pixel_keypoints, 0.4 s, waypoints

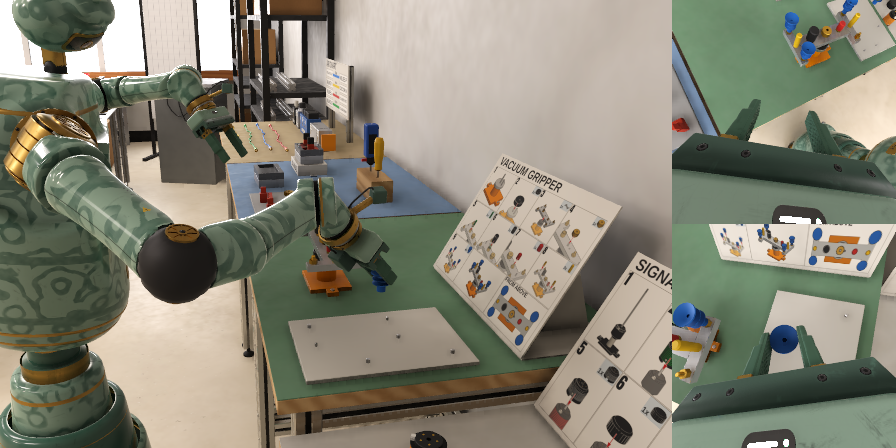R 79 86 1100, 52 57 63, 62 25 -74, 35. L -248 -168 1504, 57 82 -2, -44 28 -86, 64. Base. Camera 555, 0 -95 -32

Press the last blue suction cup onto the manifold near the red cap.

R443457546463508547482515563 L370334500 B500500500
